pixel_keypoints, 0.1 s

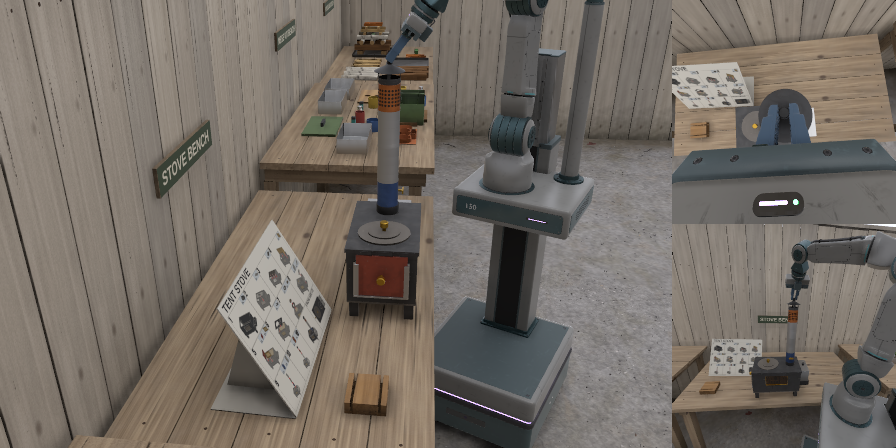R 141 -427 1639, -56 71 43, 14 -43 89, 13. Base. Camera 1625, -2 -90 -43

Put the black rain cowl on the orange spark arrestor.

R583192501554253504554250498 B500500500
